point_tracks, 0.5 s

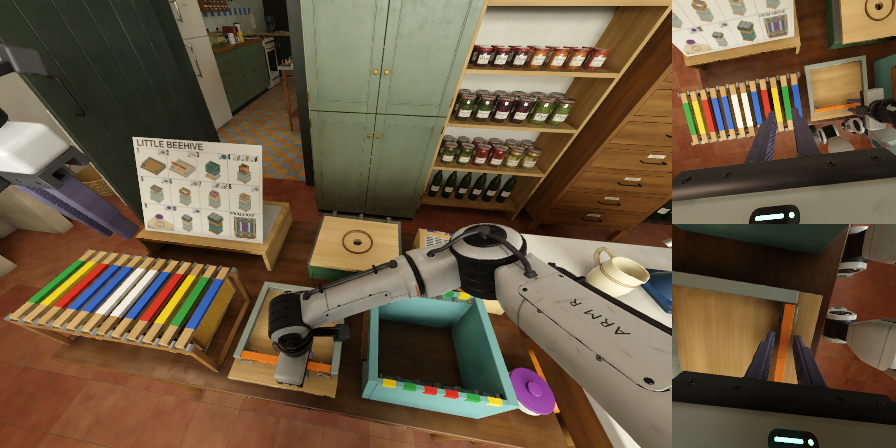R -73 333 531, 1 72 69, -14 69 -71, 31. L -341 6 348, 3 56 83, 99 11 -12, 25. Base. Camera 653, 0 -72 -69
0: (298.4, 346.1, 0.448)
1: (306.9, 351.5, 0.549)
2: (301.7, 375.8, 0.513)
10: (23.8, 167.4, 0.248)
11: (128.0, 228.4, 0.345)
12: (102.7, 225.0, 0.350)
base: (0.000, 0.000, 0.000)

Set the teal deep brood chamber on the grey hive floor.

0: (297.5, 339.1, 0.421)
1: (305.9, 345.9, 0.522)
2: (300.4, 371.1, 0.486)
10: (23.7, 167.4, 0.248)
11: (128.0, 228.4, 0.345)
12: (102.7, 225.0, 0.350)
